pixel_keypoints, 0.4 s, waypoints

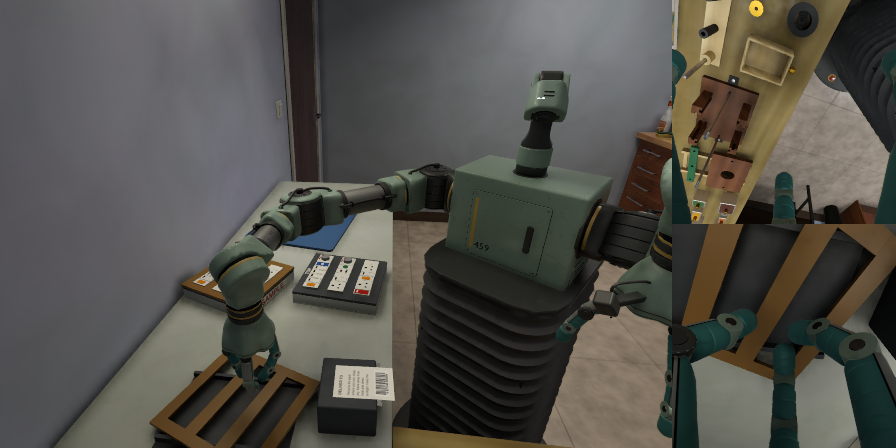R -152 288 692, 1 90 43, 88 19 -43, 22, tips 0 -31 147, 11 6 147, -11 7 147. L 377 178 462, 1 90 43, -69 -30 66, 142, tips 0 82 147, 71 -41 147, -71 -41 147. Base. Camera 658, -1 -90 -43

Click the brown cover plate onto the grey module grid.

R412653500407719504431735495t500497500i509506499m491505499 L833592501727662500874771500 B500500500
